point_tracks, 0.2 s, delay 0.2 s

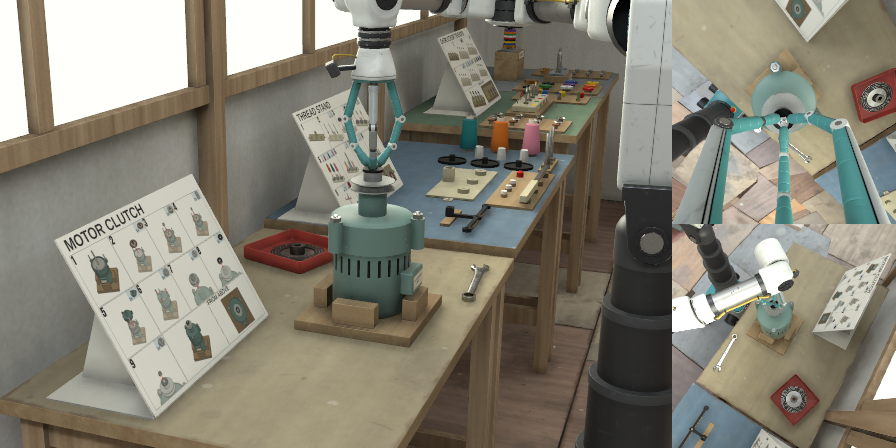R 67 -114 1708, 0 96 29, 5 -29 95, 13, tips 0 -13 199, 11 7 199, -11 6 199. Base. Camera 696, 1 -96 -29
0: (372.7, 93.3, 1.673)
1: (372.0, 161.9, 1.693)
2: (372.2, 157.7, 1.724)
3: (0.000, -0.013, 0.199)
4: (0.011, 0.007, 0.199)
5: (-0.011, 0.006, 0.199)
base: (0.000, 0.000, 0.000)

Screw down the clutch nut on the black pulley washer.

0: (372.9, 93.6, 1.674)
1: (367.0, 160.7, 1.704)
2: (376.3, 159.5, 1.714)
3: (0.000, -0.003, 0.196)
4: (-0.002, -0.001, 0.194)
5: (0.004, -0.003, 0.193)
